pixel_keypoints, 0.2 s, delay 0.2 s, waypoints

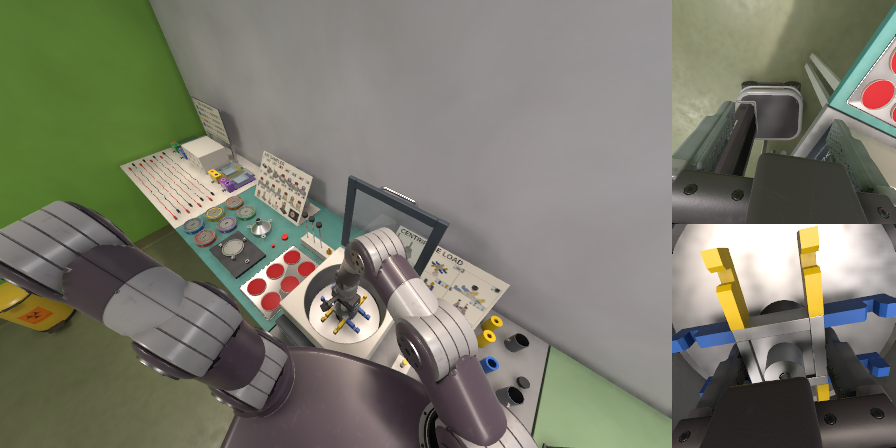R 34 317 850, -1 68 73, 74 49 -45, 73. L -424 310 628, -1 68 73, 43 -66 62, 94. Base. Camera 1738, 0 -68 -73

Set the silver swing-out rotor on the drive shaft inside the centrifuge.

R509601501498609504519637496 L325640499365636499331694499 B500500500
